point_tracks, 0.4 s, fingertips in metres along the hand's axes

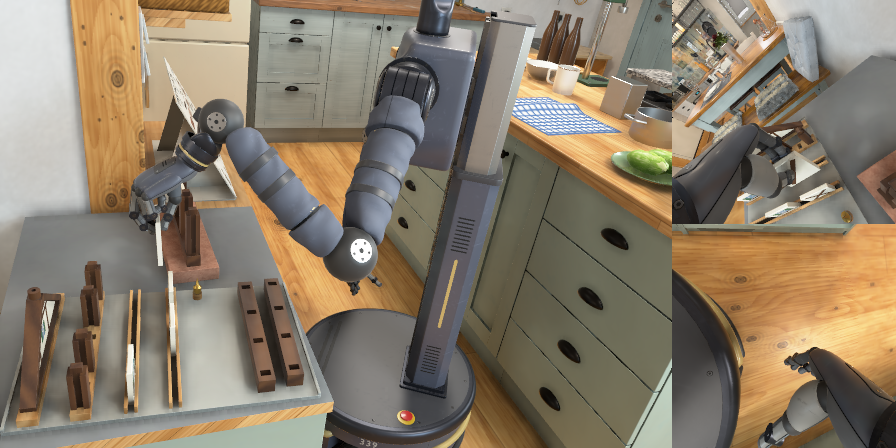R 102 217 1974, 51 85 12, -68 31 67, 96, tips 15 -12 123, 21 106 124, 4 106 125, -13 107 122, -28 104 102. L -314 0 1021, -12 87 47, 94 -6 34, 4, tips 15 -38 124, 24 -56 125, 6 -57 125, -10 -41 57, -22 -41 52. Base. Camera 1413, 12 -87 -48
0: (347.4, 256.9, 1.959)
1: (377.5, 282.7, 1.935)
2: (353.1, 290.6, 2.013)
3 thumb: (0.015, -0.012, 0.123)
4 index: (0.021, 0.106, 0.124)
5 middle: (0.004, 0.106, 0.125)
6 ring: (-0.013, 0.107, 0.122)
7 little: (-0.028, 0.104, 0.102)
10: (154.7, 159.9, 0.964)
11: (163.7, 222.4, 1.025)
12: (149.7, 223.2, 1.017)
13 thumb: (0.015, -0.038, 0.124)
14 index: (0.024, -0.056, 0.125)
15 middle: (0.006, -0.057, 0.125)
16 ring: (-0.010, -0.041, 0.057)
17 little: (-0.022, -0.041, 0.052)
base: (0.000, 0.000, 0.000)

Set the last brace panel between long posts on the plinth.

0: (347.4, 257.0, 1.959)
1: (377.5, 282.8, 1.935)
2: (353.2, 290.7, 2.013)
10: (172.4, 116.2, 1.018)
11: (178.9, 177.9, 1.079)
12: (167.8, 178.4, 1.072)
13 thumb: (0.016, -0.049, 0.121)
14 index: (0.023, -0.051, 0.123)
15 middle: (0.006, -0.052, 0.122)
16 ring: (-0.010, -0.042, 0.056)
17 little: (-0.021, -0.041, 0.052)
